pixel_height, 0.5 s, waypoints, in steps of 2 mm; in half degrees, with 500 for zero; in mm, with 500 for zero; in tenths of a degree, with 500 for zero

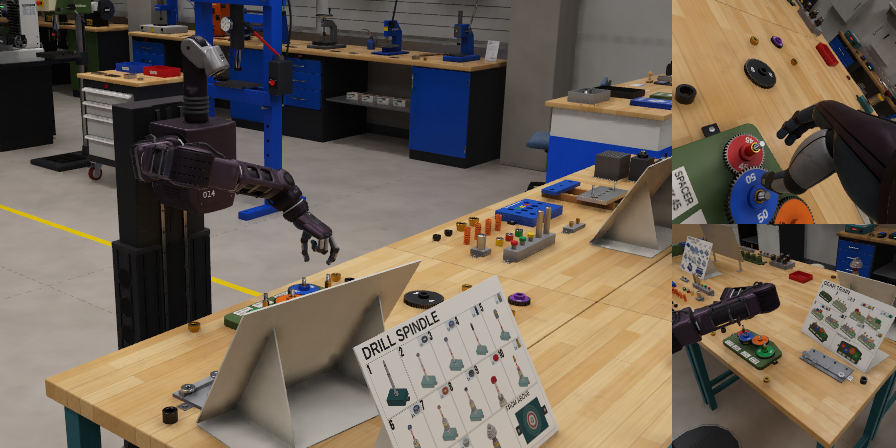R -31 685 1981, -1 100 0, 98 1 -21, 42, tips 12 12 104, 19 66 106, 5 67 105, -9 34 55, -18 33 49. Base. Camera 1671, 0 29 96, 100 -2 0

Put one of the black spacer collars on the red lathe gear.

R347256472500488499499t500500500i500500500m500500500r500500499l500500500 B500500500
